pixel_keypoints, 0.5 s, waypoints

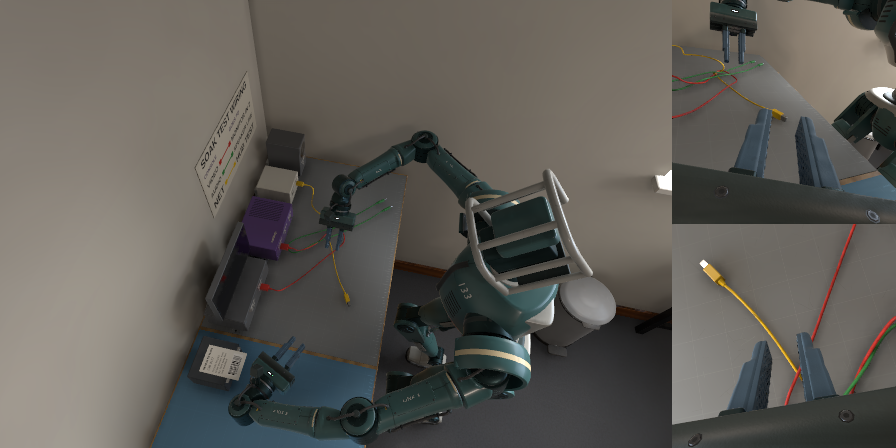R -11 71 1366, -17 91 38, -97 -23 10, 24. L -109 333 1136, 59 -63 51, 81 52 -28, 23. Base. Camera 1271, 4 -55 -84

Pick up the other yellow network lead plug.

R501534472513580479500585469 L431732500 B500500500
